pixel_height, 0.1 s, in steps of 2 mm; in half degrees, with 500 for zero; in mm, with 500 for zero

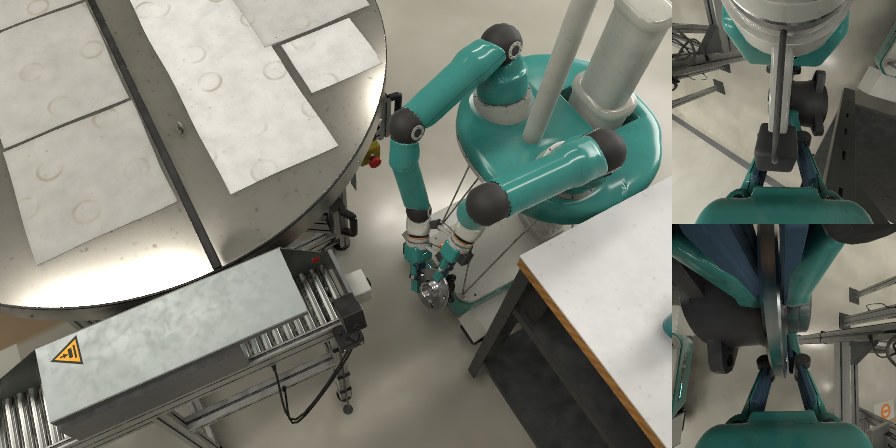R 164 1658 713, -1 73 -68, -74 -46 -48, 8. L 221 1575 708, -34 89 -32, 75 46 48, 8. Camera 2212, -4 87 49, 100 5 0

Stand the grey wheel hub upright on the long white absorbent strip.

R415282283499504500492 L438272325500504501493
